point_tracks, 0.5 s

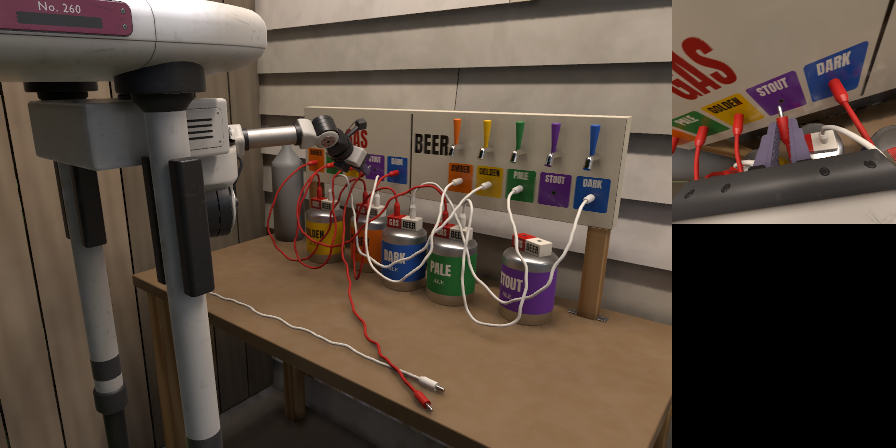R 78 -155 1476, 48 35 81, 74 34 -58, 14. Base. Camera 539, -1 -96 -27
0: (342.5, 149.6, 1.380)
1: (357.5, 167.3, 1.486)
2: (366.6, 170.6, 1.466)
base: (0.000, 0.000, 0.000)

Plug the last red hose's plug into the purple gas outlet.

0: (351.2, 140.3, 1.392)
1: (361.6, 168.0, 1.488)
2: (367.1, 170.0, 1.476)
